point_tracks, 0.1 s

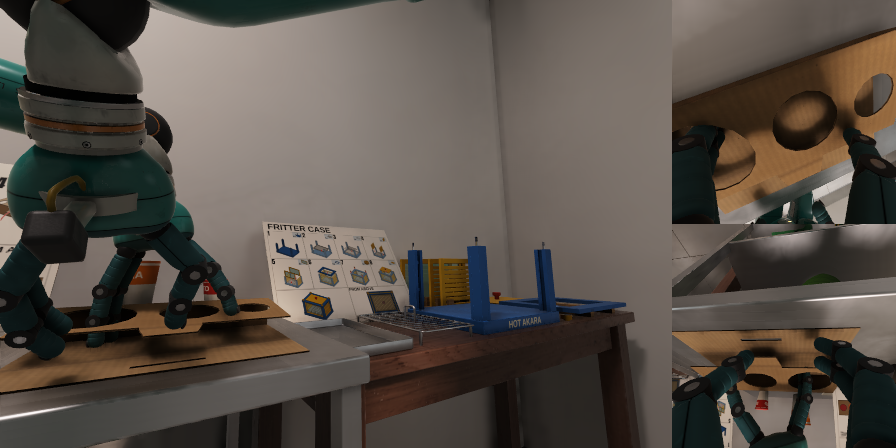R -181 81 255, -17 90 40, -90 2 -43, 66, tips 0 -42 146, 12 41 147, -12 42 147. L -205 114 373, 20 98 -10, 97 -19 13, 126, tips 0 75 145, 12 -73 147, -12 -75 146. Base. Head 15 -8. Camera 93, 0 -99 14
0: (97.8, 182.2, 0.207)
1: (175.5, 312.3, 0.274)
2: (49.7, 328.2, 0.237)
3: (0.000, -0.042, 0.146)
4: (0.012, 0.041, 0.147)
5: (-0.012, 0.042, 0.147)
10: (152.5, 220.7, 0.384)
11: (227.9, 303.5, 0.382)
12: (102.2, 330.8, 0.363)
13: (0.000, 0.075, 0.145)
14: (0.012, -0.073, 0.147)
15: (-0.012, -0.075, 0.146)
base: (0.000, 0.000, 0.000)
head: (0.257, -0.137)

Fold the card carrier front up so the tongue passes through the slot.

0: (99.1, 182.7, 0.211)
1: (174.6, 313.7, 0.274)
2: (49.5, 329.4, 0.237)
5: (-0.012, 0.041, 0.146)
10: (146.2, 233.1, 0.384)
11: (221.7, 313.3, 0.380)
12: (104.8, 345.1, 0.362)
14: (0.012, -0.072, 0.148)
15: (-0.012, -0.068, 0.148)
